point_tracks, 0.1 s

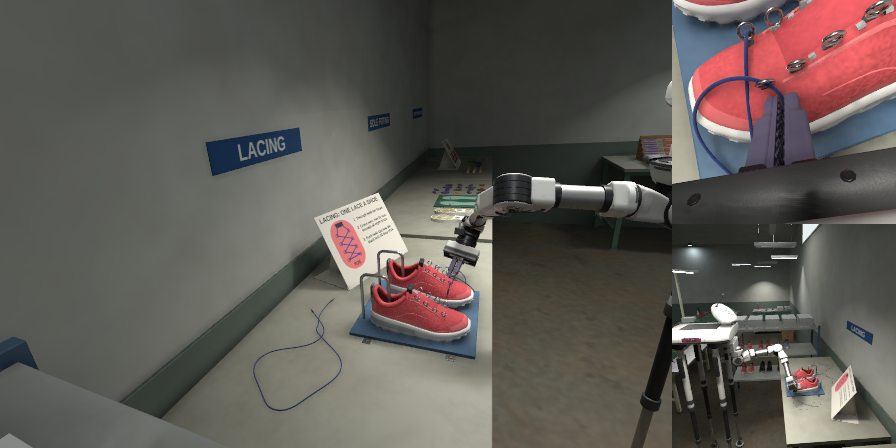R 390 178 1150, -50 79 -36, -81 -29 51, 4. Base. Camera 639, -9 -94 -32
0: (462.7, 246.7, 1.193)
1: (453.2, 276.6, 1.144)
2: (446.3, 274.1, 1.156)
base: (0.000, 0.000, 0.000)

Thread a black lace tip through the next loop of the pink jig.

0: (462.8, 246.5, 1.193)
1: (452.8, 276.3, 1.145)
2: (447.0, 274.1, 1.155)
